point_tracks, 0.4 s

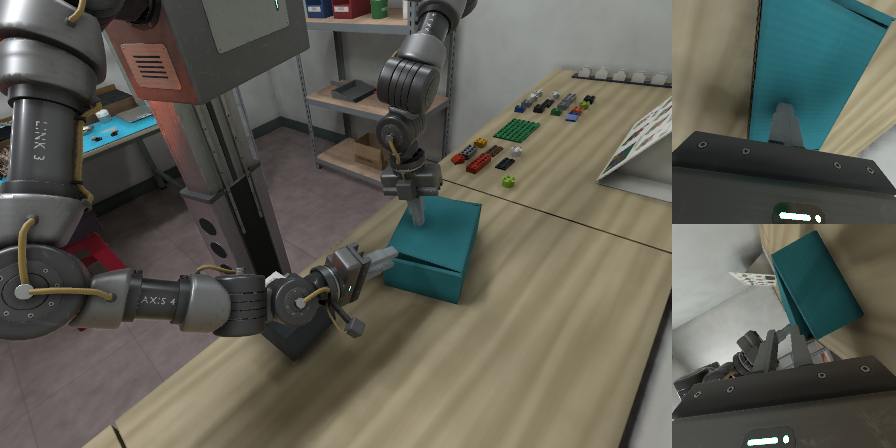R 97 64 657, 82 -27 50, -17 72 67, 19. L 177 -11 755, 28 79 54, 86 5 -51, 0. Base. Camera 596, -12 -77 -62
0: (334.2, 280.1, 0.597)
1: (390.0, 250.3, 0.644)
2: (384.4, 264.0, 0.670)
10: (408.3, 168.7, 0.690)
11: (422.2, 217.9, 0.749)
12: (413.1, 217.5, 0.760)
base: (0.000, 0.000, 0.000)

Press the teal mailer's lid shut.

0: (291.1, 278.8, 0.566)
1: (355.5, 248.8, 0.605)
2: (352.3, 263.8, 0.630)
10: (407.8, 177.6, 0.703)
11: (421.5, 225.3, 0.763)
12: (412.5, 224.8, 0.773)
